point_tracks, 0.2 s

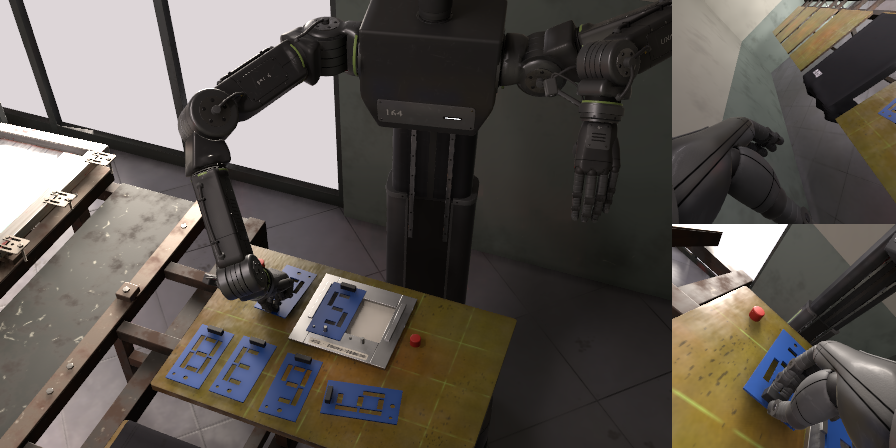R -128 160 1598, 4 74 67, 44 -62 65, 5, tips 13 30 104, 20 48 105, 6 48 106, -9 34 52, -17 33 47. L 377 -47 1250, 4 73 68, 22 -67 71, 81, tips 13 10 103, 18 -89 104, 3 -90 105, -11 -90 102, -24 -88 86. Base. Camera 1221, -4 -73 -68
0: (264.4, 260.9, 1.517)
1: (267.1, 308.0, 1.590)
2: (273.4, 299.3, 1.606)
3: (0.013, 0.030, 0.104)
4: (0.020, 0.048, 0.105)
5: (0.006, 0.048, 0.106)
6: (-0.009, 0.034, 0.052)
7: (-0.017, 0.033, 0.047)
10: (592.0, 129.9, 1.169)
11: (578.1, 172.3, 1.286)
12: (578.0, 214.0, 1.215)
13: (0.013, 0.010, 0.103)
14: (0.018, -0.089, 0.104)
15: (0.003, -0.090, 0.105)
16: (-0.011, -0.090, 0.102)
17: (-0.024, -0.088, 0.086)
base: (0.000, 0.000, 0.000)

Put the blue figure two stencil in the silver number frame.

0: (269.5, 246.3, 1.493)
1: (272.1, 293.7, 1.567)
2: (278.0, 287.2, 1.580)
3: (0.014, 0.045, 0.099)
4: (0.019, 0.042, 0.103)
5: (0.005, 0.041, 0.102)
6: (-0.009, 0.034, 0.051)
7: (-0.017, 0.033, 0.046)
10: (592.0, 129.7, 1.169)
11: (578.1, 172.3, 1.286)
12: (578.1, 213.9, 1.215)
